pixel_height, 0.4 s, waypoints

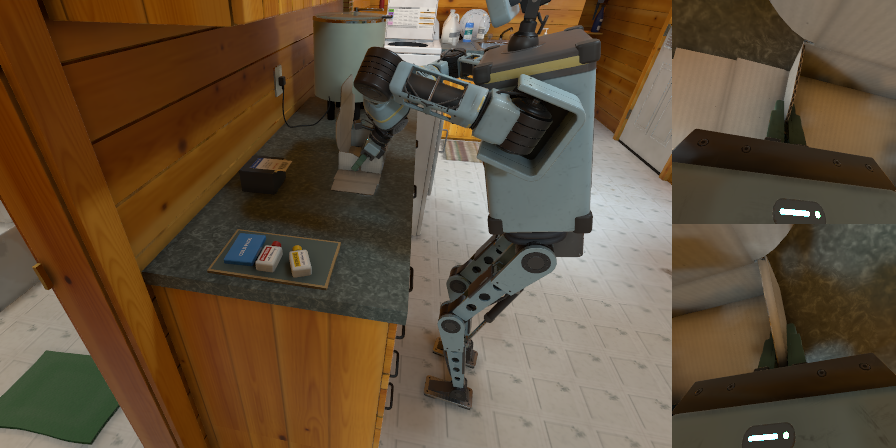R 131 537 1380, -51 85 11, 22 0 98, 9. L 73 543 1163, -54 84 11, 20 0 98, 2. Base. Camera 564, 1 56 83, 100 -1 0

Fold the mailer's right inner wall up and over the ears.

R366143020500499502497 L354166018499499499522
